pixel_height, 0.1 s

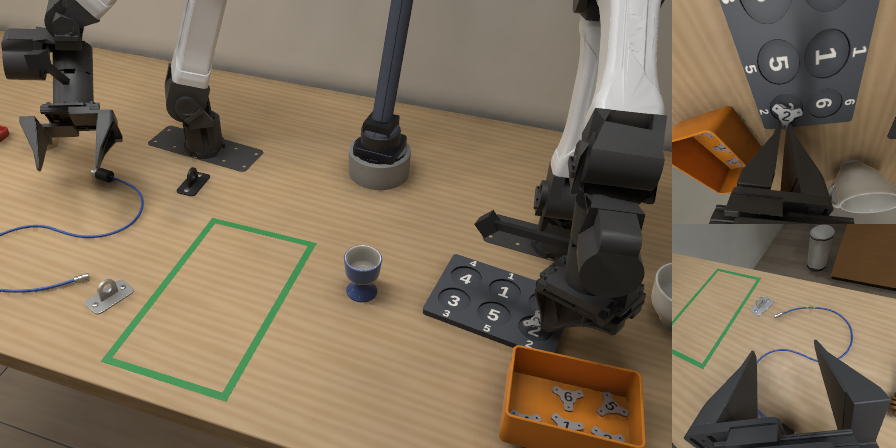R -376 551 784, 9 63 -77, -98 -7 -17, 75. L 262 629 557, 8 99 -11, 75 1 66, 8. Camera 662, 0 65 76, 100 0 0

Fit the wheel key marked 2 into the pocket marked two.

L546321030499500500492
